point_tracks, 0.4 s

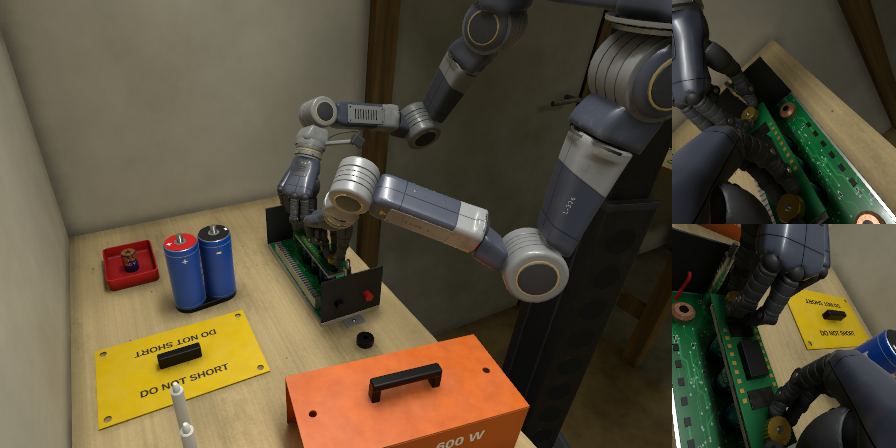R -67 -5 1007, -3 86 52, -32 48 -82, 18, tips 15 31 124, 24 63 125, 6 64 124, -10 42 56, -22 41 51. L -2 63 897, -2 86 51, 36 48 -80, 18, tips 15 -30 124, 24 -62 125, 6 -63 124, -10 -42 57, -22 -42 51. Base. Camera 611, 3 -86 -51
0: (304.1, 170.8, 0.945)
1: (307.7, 216.6, 1.023)
2: (301.4, 224.8, 0.992)
3: (0.015, 0.031, 0.124)
4: (0.024, 0.063, 0.125)
5: (0.006, 0.064, 0.124)
6: (-0.010, 0.042, 0.056)
7: (-0.022, 0.041, 0.051)
10: (334.8, 200.9, 0.836)
11: (337.2, 260.4, 0.882)
12: (330.3, 250.1, 0.912)
13: (0.015, -0.030, 0.124)
14: (0.024, -0.062, 0.125)
15: (0.006, -0.063, 0.124)
16: (-0.010, -0.042, 0.057)
17: (-0.022, -0.042, 0.051)
base: (0.000, 0.000, 0.000)

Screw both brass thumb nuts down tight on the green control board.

0: (303.9, 171.1, 0.944)
1: (309.0, 220.3, 1.009)
2: (299.6, 221.6, 1.003)
3: (0.019, 0.053, 0.116)
4: (0.022, 0.051, 0.121)
5: (0.006, 0.054, 0.121)
6: (-0.011, 0.043, 0.057)
7: (-0.021, 0.041, 0.052)
10: (335.0, 201.3, 0.836)
11: (330.8, 258.0, 0.889)
12: (336.7, 252.7, 0.905)
13: (0.017, -0.052, 0.116)
14: (0.022, -0.053, 0.122)
15: (0.006, -0.054, 0.121)
16: (-0.011, -0.043, 0.056)
17: (-0.021, -0.041, 0.051)
